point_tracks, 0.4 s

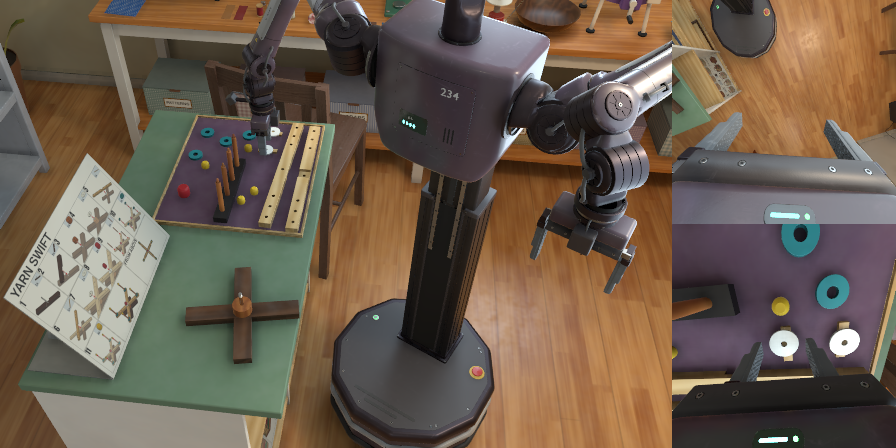R -204 -231 1913, -1 69 72, 12 -72 69, 57. L 371 68 1039, -1 69 72, 83 41 -38, 110. Base. Camera 2084, 1 -69 -72
0: (261.3, 108.8, 1.826)
1: (261.7, 151.3, 1.887)
2: (266.7, 134.5, 1.939)
10: (594.2, 212.5, 0.952)
11: (612.4, 284.8, 1.014)
12: (532.5, 248.5, 1.064)
base: (0.000, 0.000, 0.000)

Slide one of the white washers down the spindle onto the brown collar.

0: (261.5, 112.9, 1.836)
1: (261.9, 155.0, 1.896)
2: (266.9, 138.2, 1.949)
10: (594.3, 212.7, 0.952)
11: (612.5, 284.9, 1.014)
12: (532.6, 248.6, 1.063)
